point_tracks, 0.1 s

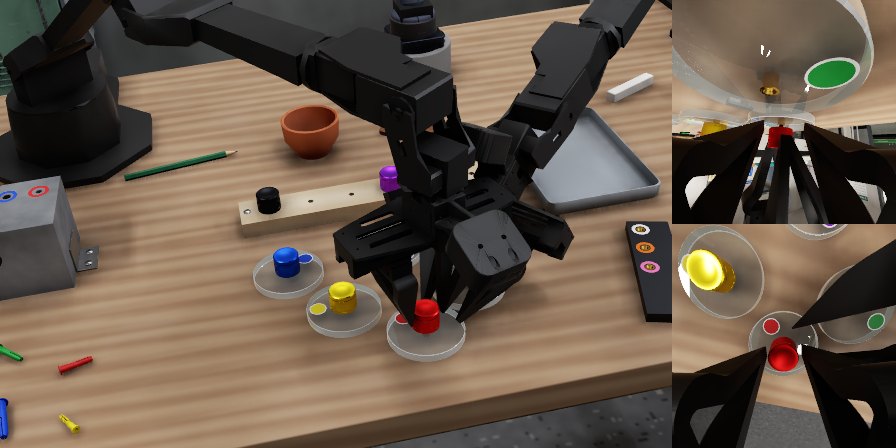R 79 74 763, 8 81 58, 89 -33 33, 32. L 98 69 784, -48 86 -15, 76 32 -57, 36. Camera 1258, -9 -81 -57
0: (422.1, 193.8, 0.694)
1: (400.4, 318.4, 0.755)
2: (450.5, 297.4, 0.772)
10: (504.3, 185.3, 0.802)
11: (470.8, 311.5, 0.768)
12: (419.0, 288.4, 0.800)

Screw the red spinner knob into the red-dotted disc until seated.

0: (421.8, 193.3, 0.694)
1: (408.3, 323.8, 0.748)
2: (441.2, 291.2, 0.779)
10: (504.3, 185.2, 0.802)
11: (470.9, 311.5, 0.768)
12: (419.1, 288.4, 0.800)
